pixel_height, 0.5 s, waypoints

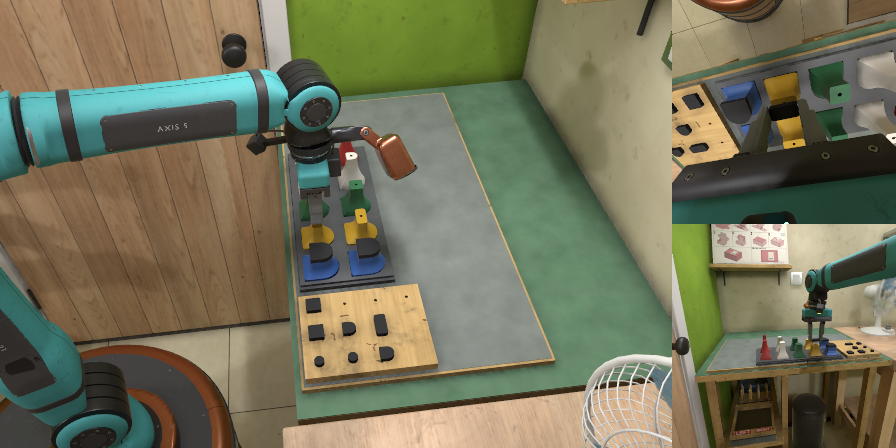R -63 725 759, 0 100 0, -11 0 99, 35. Base. Camera 823, -3 71 70, 100 4 0

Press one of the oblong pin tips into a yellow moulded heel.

R314211087500500500490 B500500500
